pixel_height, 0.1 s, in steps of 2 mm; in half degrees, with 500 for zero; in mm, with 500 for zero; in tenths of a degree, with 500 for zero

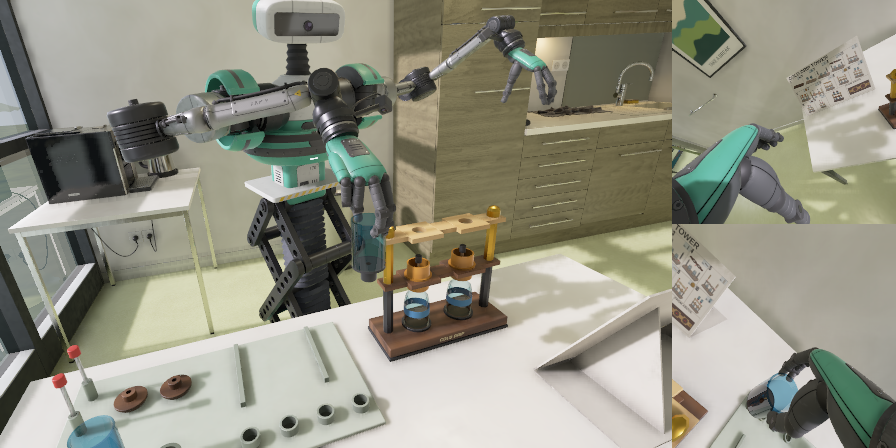R 40 229 562, -1 100 1, 45 1 -89, 51, tips 15 14 124, 24 80 126, 6 80 125, -10 42 56, -22 41 51. L 520 104 1096, 0 100 0, -61 -1 79, 96, tips 15 12 123, 21 -106 124, 4 -106 125, -13 -107 122, -28 -104 102. Base. Camera 1309, -2 38 92, 100 5 0

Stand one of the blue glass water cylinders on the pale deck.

R390203548500497500485t501521496i499490498m500489497r500500501l501499501 L523098603 B500500500
